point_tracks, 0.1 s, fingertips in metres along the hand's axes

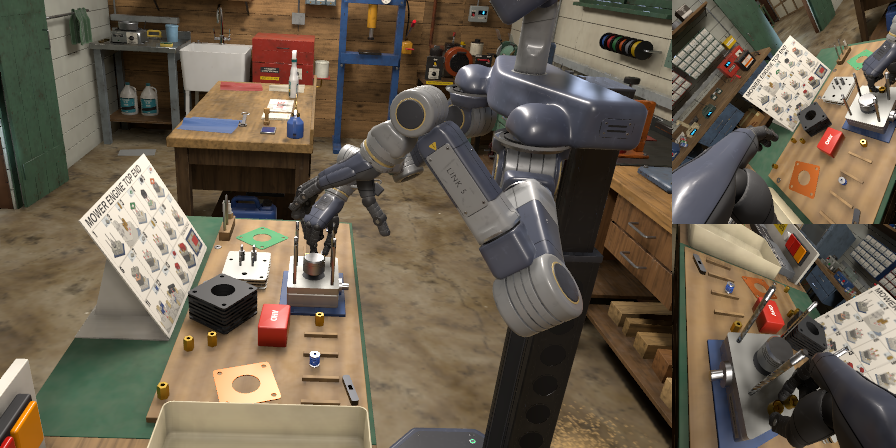R -37 68 1381, -7 92 39, -69 23 -68, 8, tips 15 31 124, 16 63 125, 7 45 63, -10 43 56, -22 42 51. L 12 -1 945, -6 91 40, 89 23 -40, 96, tips 15 26 115, 21 -120 116, 4 -121 117, -13 -121 113, -29 -117 92. Base. Camera 722, 6 -91 -41
0: (322.8, 205.0, 1.335)
1: (323.7, 249.8, 1.391)
2: (315.5, 253.0, 1.372)
3 thumb: (0.015, 0.031, 0.124)
4 index: (0.016, 0.063, 0.125)
5 middle: (0.007, 0.045, 0.063)
6 ring: (-0.010, 0.043, 0.056)
7 little: (-0.022, 0.042, 0.051)
10: (346.7, 152.3, 0.896)
11: (374.3, 230.7, 0.921)
12: (311.4, 214.5, 0.968)
13 thumb: (0.015, 0.026, 0.115)
14 index: (0.021, -0.120, 0.116)
15 middle: (0.004, -0.121, 0.117)
16 ring: (-0.013, -0.121, 0.113)
17 little: (-0.029, -0.117, 0.092)
base: (0.000, 0.000, 0.000)

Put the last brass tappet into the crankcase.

0: (323.4, 193.5, 1.323)
1: (324.7, 239.1, 1.380)
2: (315.4, 242.4, 1.359)
3 thumb: (0.015, 0.029, 0.124)
4 index: (0.015, 0.065, 0.125)
5 middle: (0.006, 0.045, 0.064)
6 ring: (-0.010, 0.042, 0.057)
7 little: (-0.022, 0.041, 0.051)
10: (346.7, 152.2, 0.896)
11: (374.3, 230.7, 0.921)
12: (311.4, 214.5, 0.968)
